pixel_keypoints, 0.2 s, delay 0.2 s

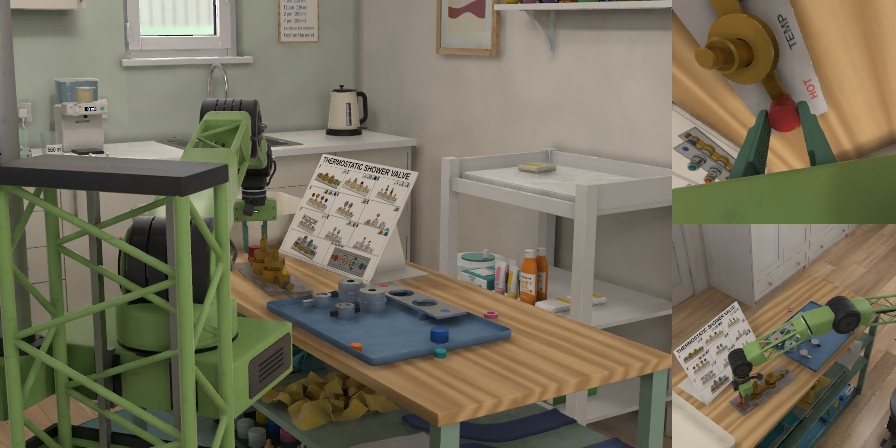R -209 74 2567, 0 98 20, -99 4 -15, 35. Base. Camera 628, 0 -98 -20

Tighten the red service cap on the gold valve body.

R418473500432540500406541500 B500500500
